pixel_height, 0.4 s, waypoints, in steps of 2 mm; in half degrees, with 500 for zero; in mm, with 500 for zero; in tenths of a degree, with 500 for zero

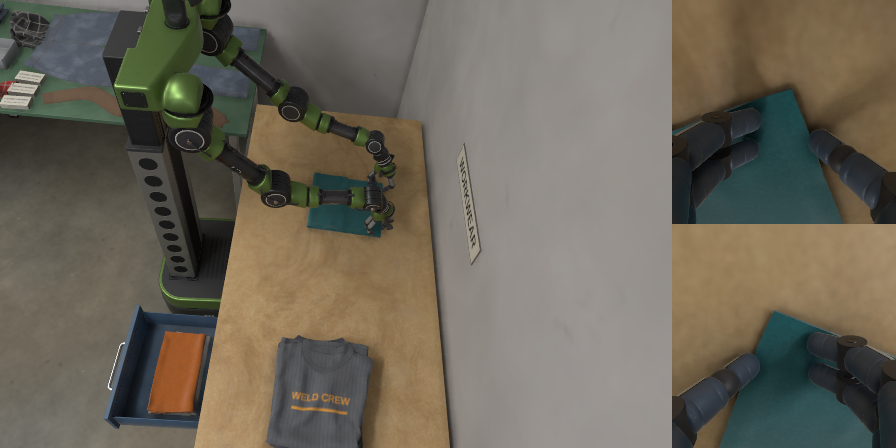R 329 1613 1101, -3 100 -1, -92 -4 -38, 32, tips 0 -26 145, 12 24 146, -12 24 146. L 350 1613 1320, -3 100 2, 86 3 -51, 33, tips 0 26 146, 12 -24 147, -12 -25 147. Base. Camera 2432, 8 82 57, 99 -10 0

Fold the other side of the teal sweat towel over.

R375228408500500500491t500505500i500496500m500496500 L378185409500500500488t500494500i500505500m500507500
